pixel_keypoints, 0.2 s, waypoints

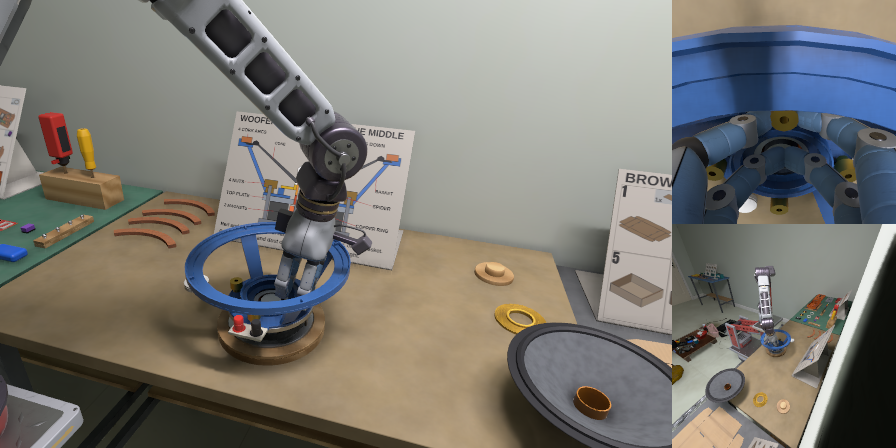R -64 110 683, -24 85 47, -21 43 -88, 13, tips 17 -14 145, 18 16 146, -18 5 145, -18 -4 145. Base. Camera 488, 5 -89 -45

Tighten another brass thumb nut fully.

R475505496463593493457602511t501532480i500455468m500459466r500542465 B500500500
